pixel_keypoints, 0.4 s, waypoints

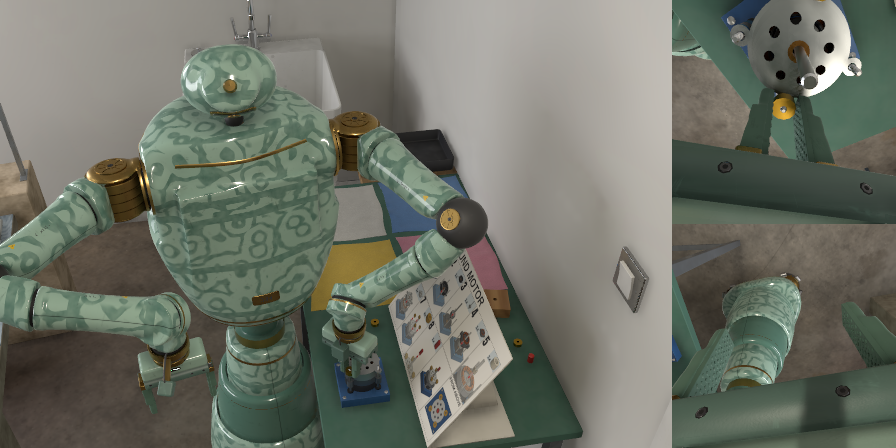R -279 315 1299, 3 77 64, -94 23 -24, 98. L 31 316 1558, 3 76 65, 82 35 -45, 19. Base. Camera 1335, -2 -77 -63

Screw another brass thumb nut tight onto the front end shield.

R337691500379742500315769500 L512659500523721499504706502 B500500500
